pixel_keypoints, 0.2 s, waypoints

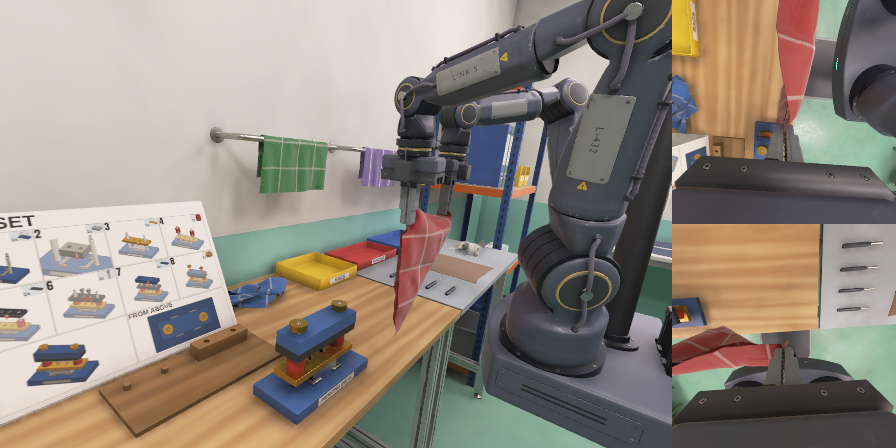R 264 -36 852, -9 97 20, 59 -11 80, 2. L 142 -13 687, -4 96 27, 80 19 -57, 2. Base. Camera 406, 9 -97 -20

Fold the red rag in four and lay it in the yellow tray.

R611413509602486513604485506 L573409512570502512563499507 B500500500
